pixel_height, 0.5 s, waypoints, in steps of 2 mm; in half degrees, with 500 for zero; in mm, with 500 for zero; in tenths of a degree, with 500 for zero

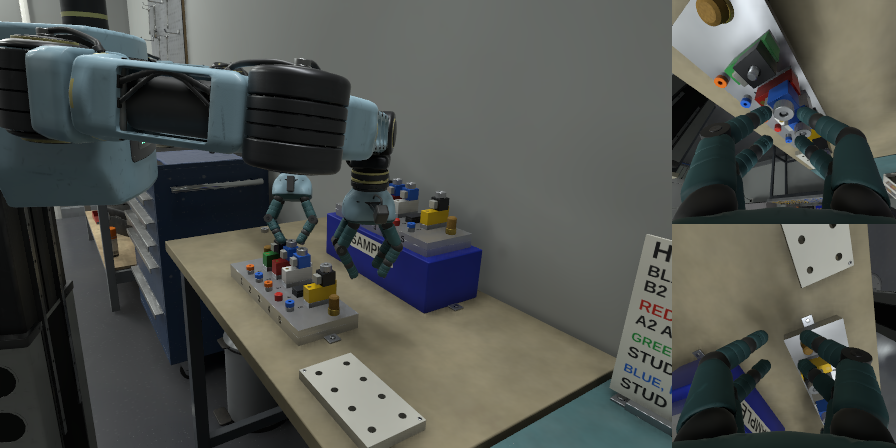R 57 297 716, 0 100 0, -99 0 -17, 32, tips 19 -24 131, 19 24 131, -19 24 131, -19 -23 131. L -86 318 908, 0 93 -36, 100 0 -1, 25, tips 18 21 131, 19 -20 131, -19 -20 131, -19 20 131. Base. Camera 1288, 1 30 95, 100 -2 0

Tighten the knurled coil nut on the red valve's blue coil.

R365265495500500500499t500500500i500500500m500500499r500500499 L297235485499351500501i500500500m500501500r500499499 B500500500
